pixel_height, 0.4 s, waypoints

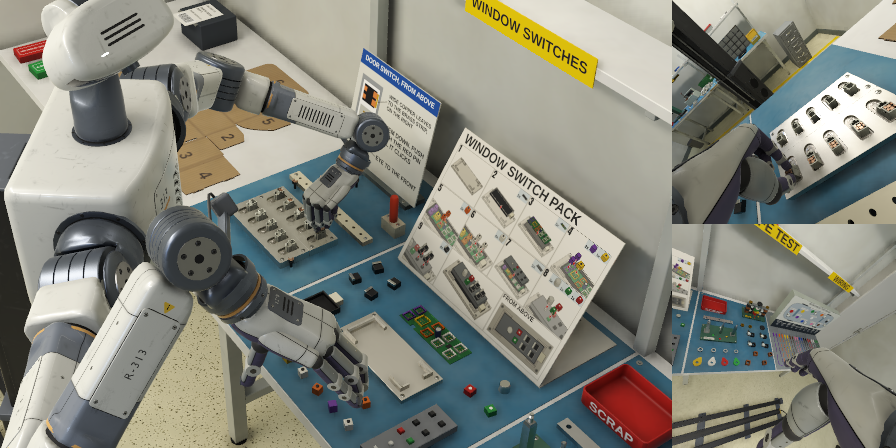R -36 847 783, 0 100 0, 100 0 -5, 96, tips 15 -12 123, 21 106 124, 4 106 125, -13 107 122, -28 104 102. L -29 1349 1671, -1 100 -4, 83 3 56, 0, tips 15 -36 124, 16 -56 125, 6 -44 71, -9 -41 63, -22 -39 57. Base. Camera 1392, 0 63 78, 100 0 0

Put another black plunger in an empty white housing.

R301379545 L320224043500500500505t500504500i499496500m500500500r500500500l500500500 B500500500
